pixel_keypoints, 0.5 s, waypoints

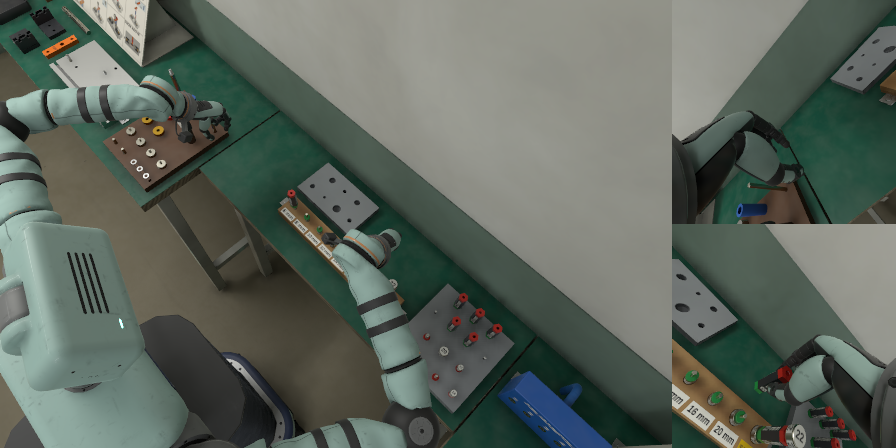R 101 64 986, 1 45 89, 73 -62 30, 5, tips 13 26 104, 14 51 105, 5 38 53. L -282 -221 1107, 0 46 89, -73 61 -31, 17, tips 13 -19 104, 13 -60 106, 5 -37 62. Base. Camera 1836, 0 -45 -89

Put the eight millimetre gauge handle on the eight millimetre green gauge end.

R476429557476476552482468550t501510497i501491496m500500500 L370309500377367501388356499t500500500i500501500m500500500 B500500500
